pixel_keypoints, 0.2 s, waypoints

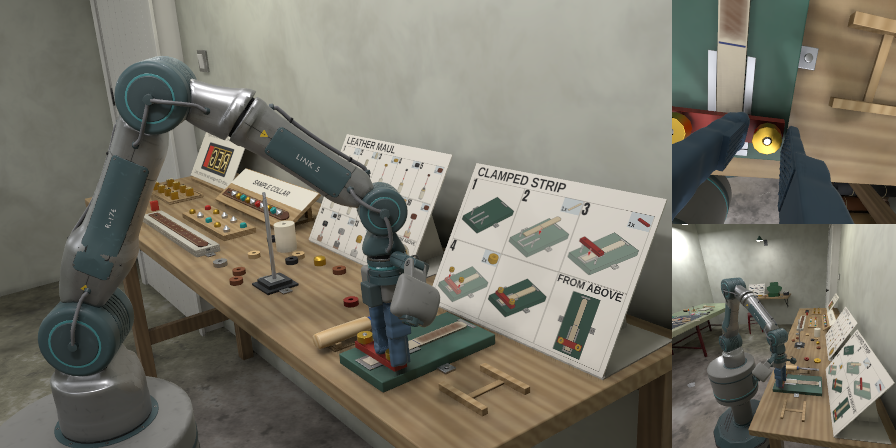R 102 216 1155, 13 97 22, 40 15 -90, 36. Camera 1434, -9 -95 -30

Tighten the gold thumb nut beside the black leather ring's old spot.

R554592501551689498577699507
